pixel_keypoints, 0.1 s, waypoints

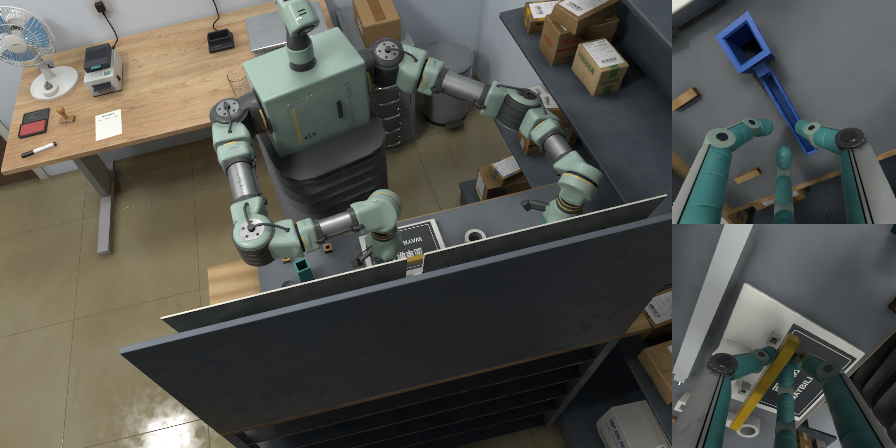R 127 100 1363, 11 55 83, -20 -80 56, 6, tips 0 -17 146, 3 6 146, -7 7 143. L 550 41 1378, 4 58 81, -21 -79 57, 30, tips 0 23 147, 20 -11 147, -20 -12 147. Base. Camera 2137, -12 -56 -82

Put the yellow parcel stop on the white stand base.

R552527505557575500551553508t499530481i478474475m525482477 L725481500707513498715532501t500500500i499500500m501501500 B500500500
